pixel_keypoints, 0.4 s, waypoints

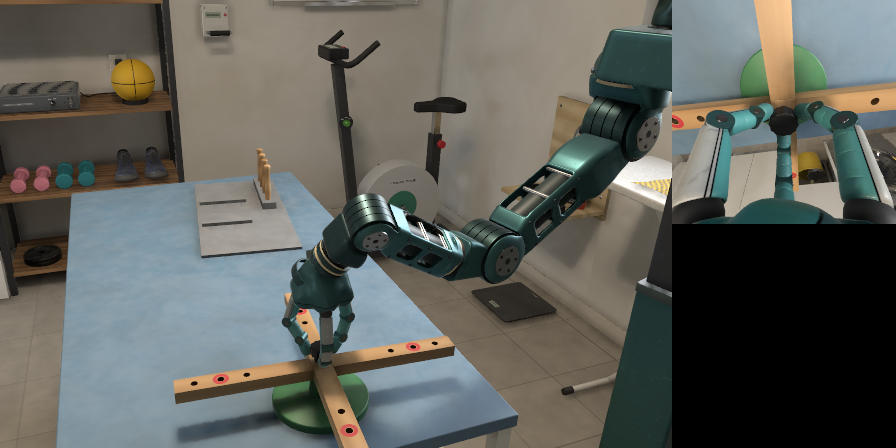R -23 200 971, -1 92 39, 94 14 -31, 29, tips 0 -24 153, 20 12 152, -19 11 152. Base. Camera 673, 2 -92 -40

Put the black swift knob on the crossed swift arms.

R485586500477675511492696491t500499500i501500500m499500500 B500500500
